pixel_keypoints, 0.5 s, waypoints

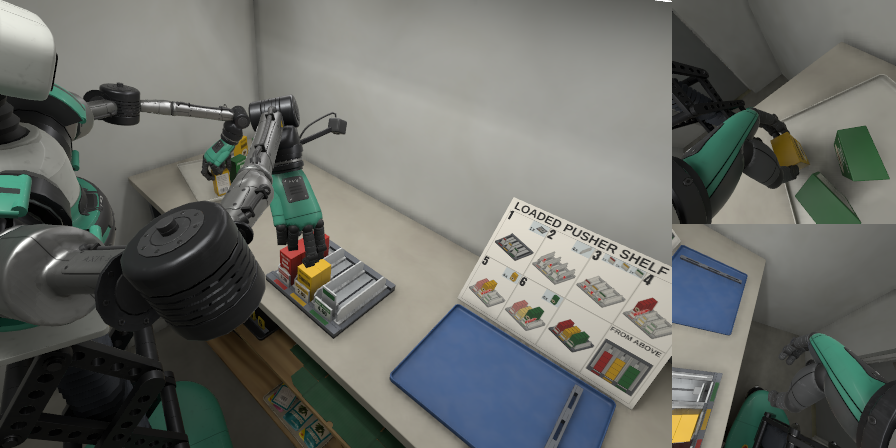R -55 34 680, -9 69 72, 40 69 -60, 51, tips 15 14 124, 24 80 126, 6 80 125, -10 40 66, -22 39 60. L -400 -178 1337, -4 61 79, 81 -44 38, 45, tips 15 -17 124, 24 -77 125, 6 -77 125, -10 -40 60, -21 -40 54. Base. Camera 772, 6 -80 -60

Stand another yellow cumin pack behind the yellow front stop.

R470452500462508497474548502t500500500i500501500m500501500r500500500l500500499 L374364481389402481376411485t504458485i498523494m500522493r500499497l500500498 B500500500
